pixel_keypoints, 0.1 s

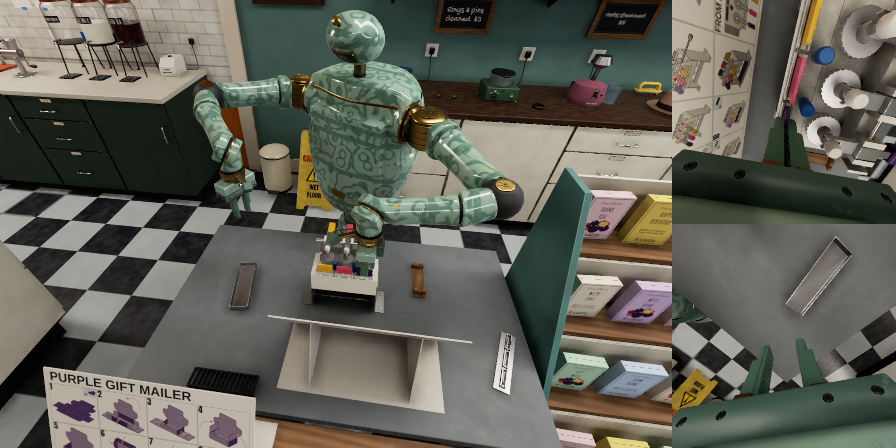R -291 -42 996, 0 75 66, -61 52 -60, 30. L 78 129 888, -1 75 66, 13 -65 74, 3. Base. Camera 858, 1 -76 -66

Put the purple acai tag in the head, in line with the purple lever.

R398430500 L530523504527566500527572507 B500500500
